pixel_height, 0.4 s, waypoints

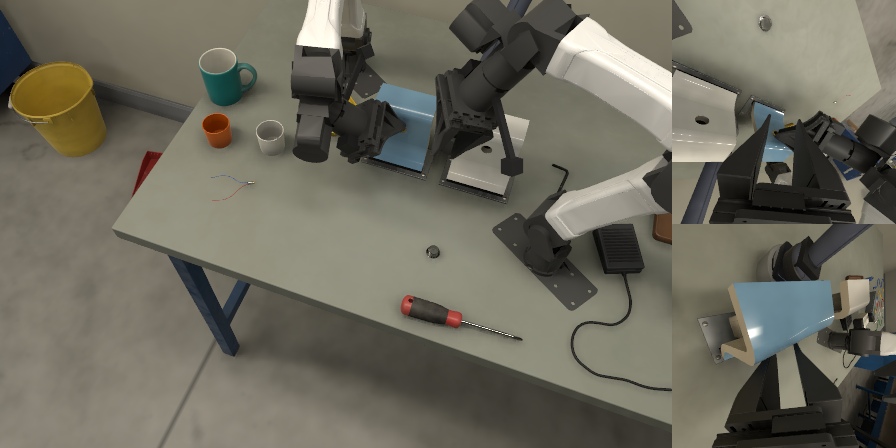R 93 779 692, 73 68 1, 66 -70 -28, 24. L 161 703 572, -41 90 12, -91 -40 -13, 34. Camera 890, -2 85 53, 100 2 0

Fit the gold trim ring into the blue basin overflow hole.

R395126112499500500515 L445150188500500500500
